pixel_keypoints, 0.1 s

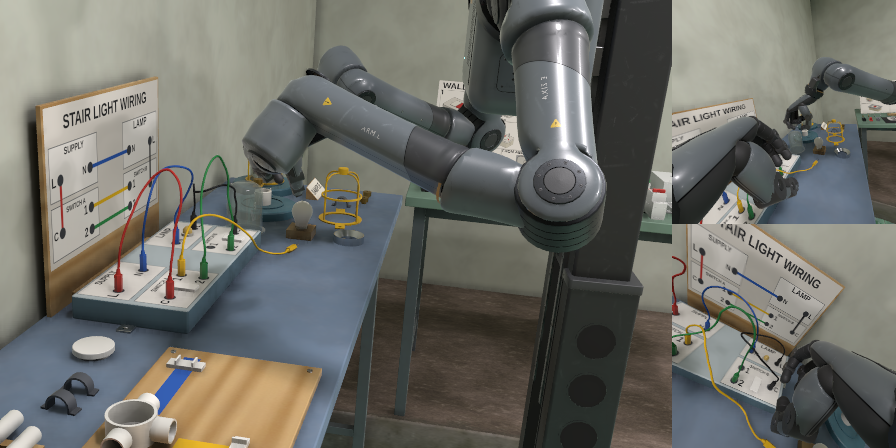R -115 -107 1426, -12 97 20, -95 -17 27, 9, tips 17 28 107, 25 63 109, 6 44 74, -13 40 67. L -71 -68 1169, 21 59 78, 49 63 -60, 26, tips 17 -26 123, 25 -68 124, 6 -68 125, -13 -41 67. Base. Camera 1366, 6 -95 -30

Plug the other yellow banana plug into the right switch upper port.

R453337525455432523440428527t500500500i500502500m500501501r500500501 L442338517462436514452405517t500501500i500499500m500500500r500500501 B500500500
